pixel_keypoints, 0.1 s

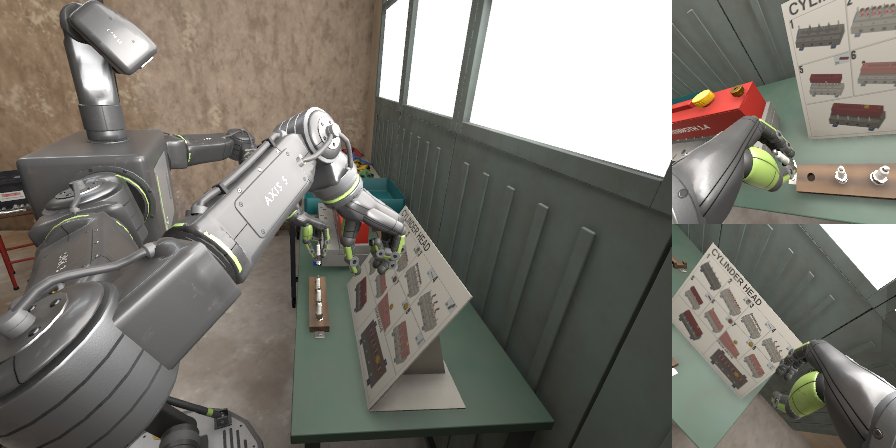R 51 65 522, -4 92 40, 94 -10 33, 25, tips 15 27 124, 24 67 126, 6 67 125, -10 40 66, -21 39 60. L -51 88 991, 13 97 19, -88 20 -43, 8, tips 16 -32 124, 24 -54 125, 6 -57 126, -10 -41 57, -21 -41 51. Base. Camera 1403, 3 -91 -40

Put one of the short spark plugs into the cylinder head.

R538451500517563499545557502t500500500i500500500m500501500r500500500l500500500 L476471504481530507486528505t500489497i499504499m500507497r500500500l500500500 B500500500
